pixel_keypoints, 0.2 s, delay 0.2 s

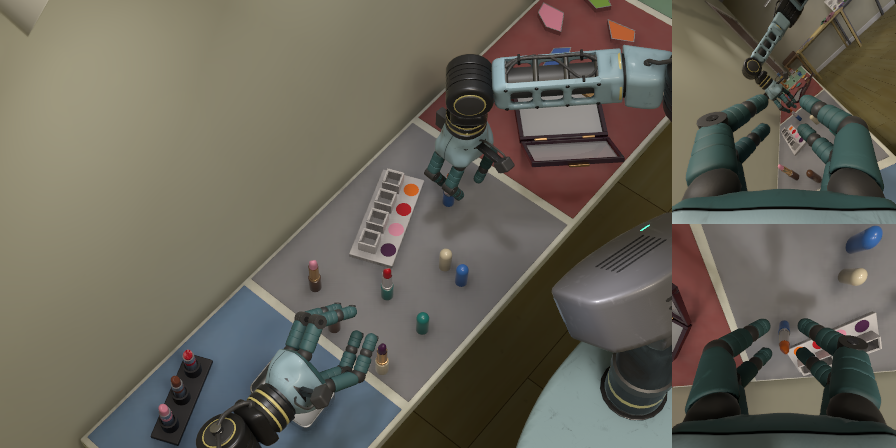R 193 -72 1710, 4 54 84, -73 59 -34, 28, tips 19 -22 131, 19 22 131, -19 22 131, -19 -22 131. L 19 133 1426, 67 -64 37, 55 77 34, 32, tips 19 24 131, 19 -24 131, -19 -24 131, -19 24 131. Base. Camera 2288, -4 -53 -85

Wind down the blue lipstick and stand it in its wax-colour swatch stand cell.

R626379517633432516610460516t500500500i500500500m500500500r500500500 L450748500525676500502628499t500501500i500500500m500500500r500500500 B500500500
